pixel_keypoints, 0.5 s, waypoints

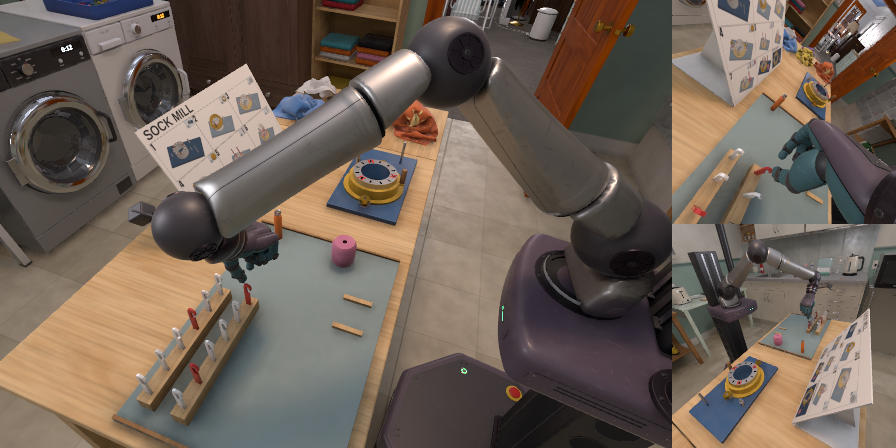R -156 79 630, -6 74 67, 32 -63 71, 5, tips 15 33 125, 16 61 125, 6 44 74, -10 40 66, -21 39 59. Base. Camera 624, 7 -74 -67

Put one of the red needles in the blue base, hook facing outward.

R402515532406596525413578530t500500500i499500500m500500499r500500500l500500500 B500500500
